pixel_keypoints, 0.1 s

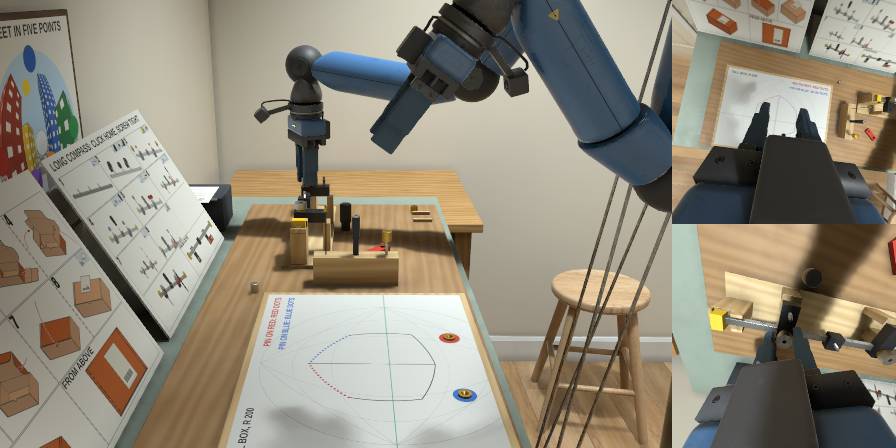R -58 -95 1398, 1 95 32, 37 29 -88, 26. L 57 -102 783, -58 76 28, 3 -32 95, 40. Base. Camera 475, -1 -95 -32

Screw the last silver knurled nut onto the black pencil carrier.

R469342500462426496479432505 L615234500 B500500500
